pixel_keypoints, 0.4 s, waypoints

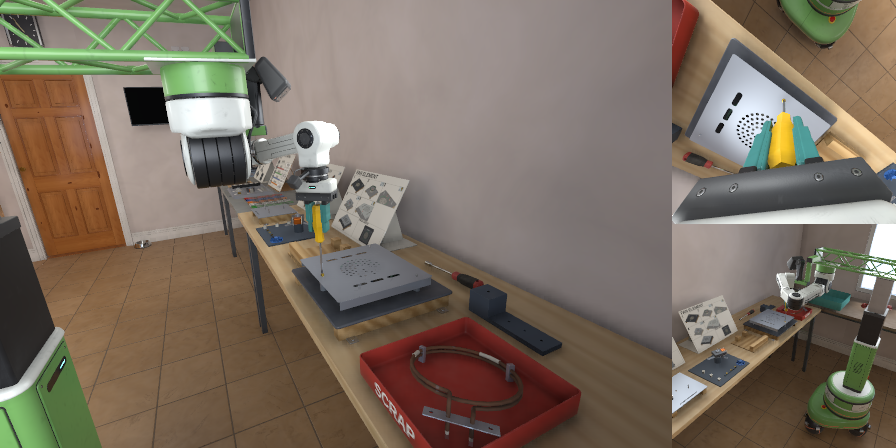R -44 6 853, 5 95 30, -95 -5 32, 27. Base. Camera 479, -5 -96 -29

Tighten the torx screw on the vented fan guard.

R479436501486503514479505488 B500500500
